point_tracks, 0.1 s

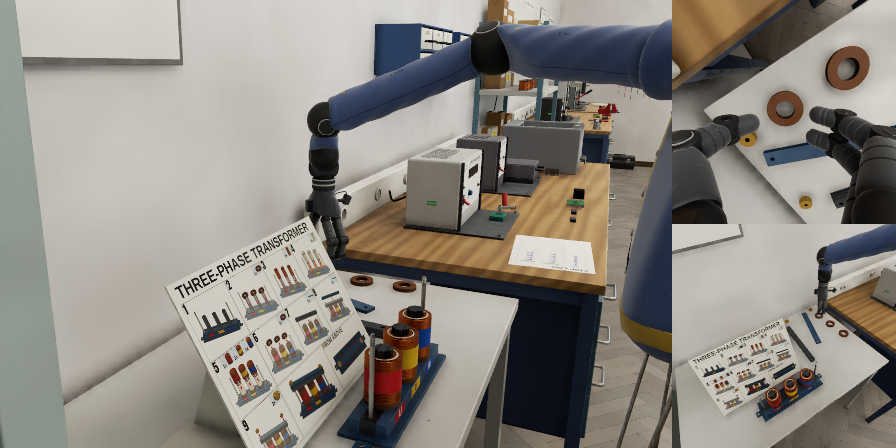R -34 81 1587, -1 97 26, 52 23 -82, 57, tips 0 -40 165, 15 39 167, -15 39 166. Base. Camera 551, 1 -97 -26
0: (322.4, 209.4, 1.556)
1: (314.8, 249.8, 1.618)
2: (329.4, 257.5, 1.555)
3: (0.000, -0.040, 0.165)
4: (0.015, 0.039, 0.167)
5: (-0.015, 0.039, 0.166)
base: (0.000, 0.000, 0.000)

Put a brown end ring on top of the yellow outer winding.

0: (321.8, 213.6, 1.557)
1: (314.3, 253.8, 1.619)
2: (328.9, 261.7, 1.556)
3: (0.000, -0.040, 0.166)
5: (-0.015, 0.039, 0.167)
